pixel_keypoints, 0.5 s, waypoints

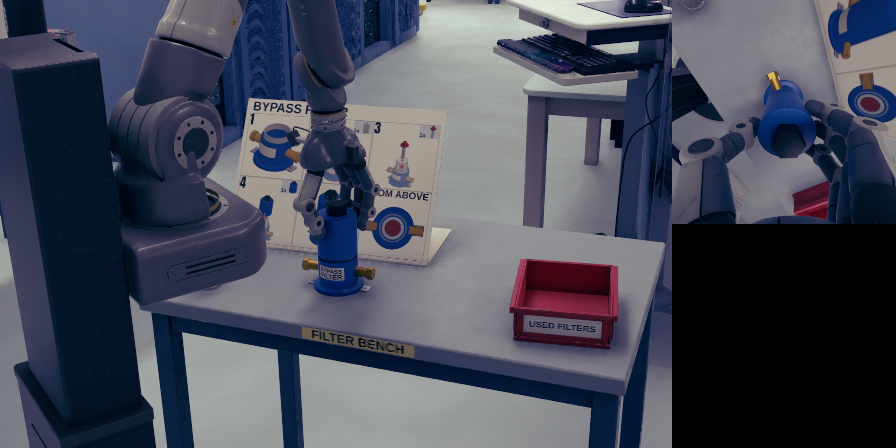R -1 -6 1731, 6 92 39, 73 -31 61, 65, tips 0 -42 175, 30 35 177, 0 46 178, -30 34 177. Base. Camera 768, -3 -93 -37

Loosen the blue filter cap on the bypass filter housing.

R498397498506503496495481502t500532490i500486497m500475496r500488498 B500500500
